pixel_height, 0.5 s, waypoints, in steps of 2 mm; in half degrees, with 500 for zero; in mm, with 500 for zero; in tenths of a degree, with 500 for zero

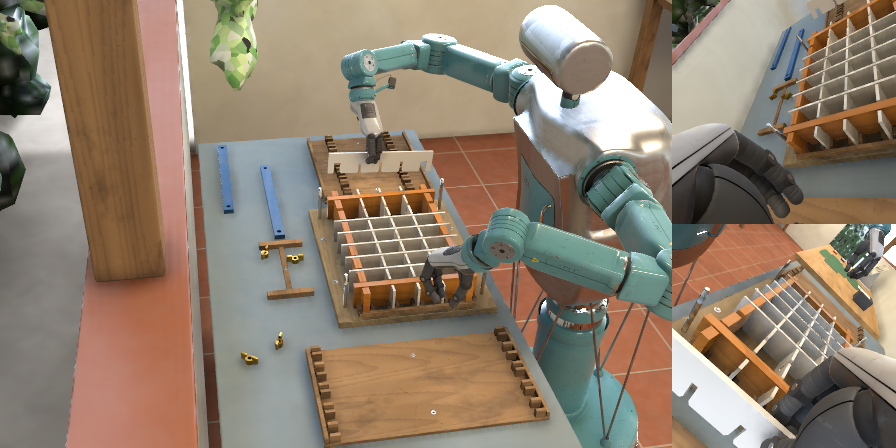R 105 1013 1773, 0 100 0, 17 0 -98, 0, tips 15 39 124, 24 54 125, 7 54 125. L 219 964 1180, 0 100 0, 76 0 -65, 16, tips 15 -31 124, 23 -62 126, 6 -62 126. Base. Camera 1933, 1 56 83, 100 -2 0

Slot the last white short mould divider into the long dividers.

R374161480500500501501t502517493i498491497m499492496 L445296484500500500501t500500500i500500500 B500500500
